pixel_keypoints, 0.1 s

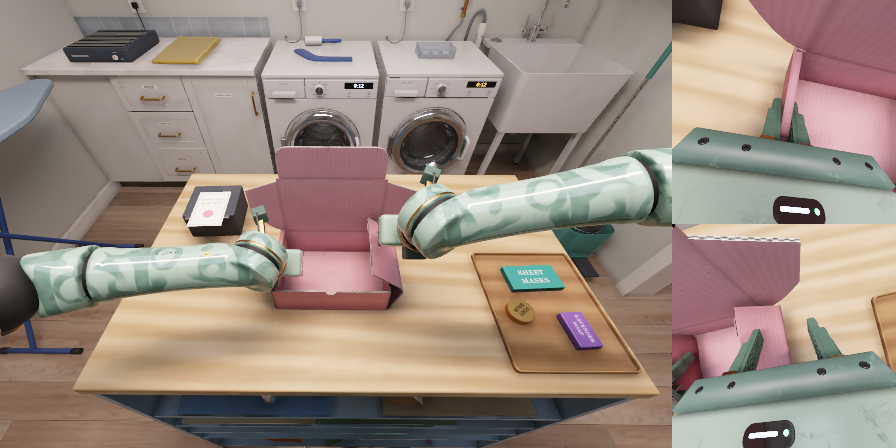R 127 25 565, 2 13 99, 100 1 -2, 62. L -118 83 629, -1 13 99, 100 4 1, 9. Base. Head 0 47. Camera 554, 0 -68 -73

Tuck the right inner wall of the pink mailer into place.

R559523543526530534570530534 L434555504449556503439555503 B500500500
